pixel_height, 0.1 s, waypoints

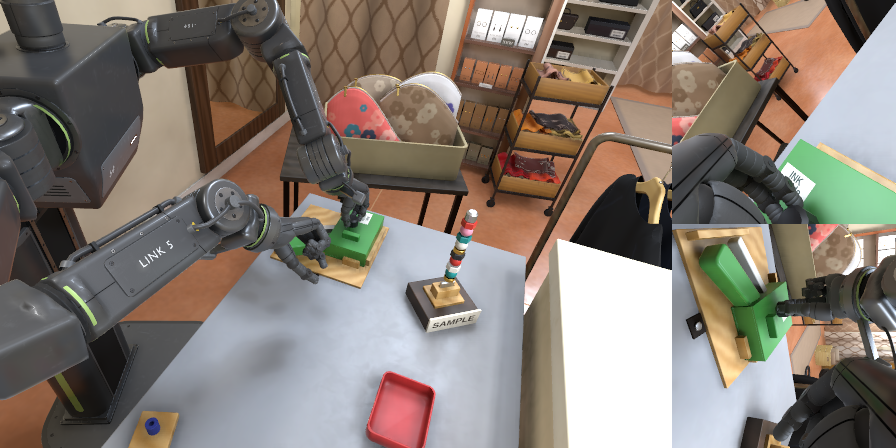R 7 457 454, 61 76 -24, 36 0 93, 12, tips 13 22 104, 13 56 105, 5 37 63, -8 34 55, -18 32 50. L 75 525 674, 0 100 0, -61 0 -79, 18, tips 13 -23 104, 20 -55 105, 5 -53 105, -8 -36 47, -18 -35 43. Base. Camera 585, 5 63 78, 100 -8 0

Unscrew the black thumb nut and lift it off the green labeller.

R316268128500500500499t500500500i500501500m500500500r500500500l500500500 L351218060499560501504t499503500i500497500m500499500r500501501l501501501 B500500500
